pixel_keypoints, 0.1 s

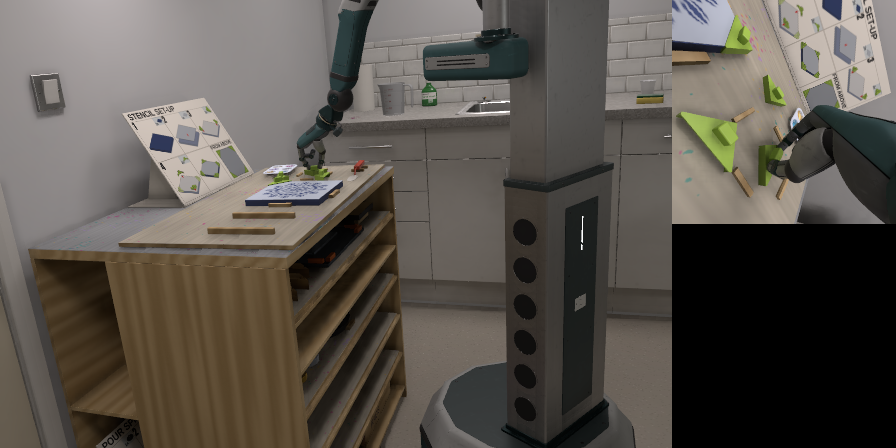R -68 -182 1841, 16 79 59, -98 6 18, 9, tips 15 30 125, 15 64 126, 6 43 74. Base. Camera 1227, -9 -96 -28

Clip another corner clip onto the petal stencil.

R470360500481412501474412500t500506498i501491497m500500497 B500500500
